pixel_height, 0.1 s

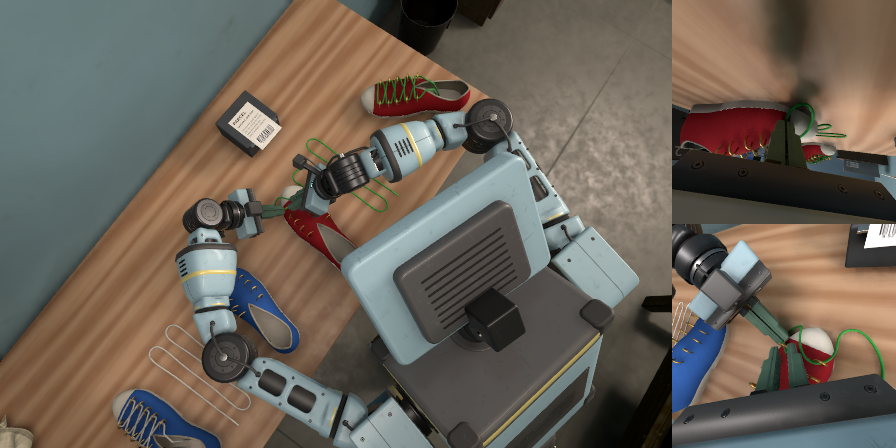R -90 1090 260, -62 78 -12, 16 27 95, 11. L -133 1132 248, 72 66 22, -28 -1 96, 1. Base. Camera 1175, 1 98 19, 100 -1 0

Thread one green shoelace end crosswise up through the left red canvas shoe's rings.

R293202078502495514500 L277210043500500500499 B500500500
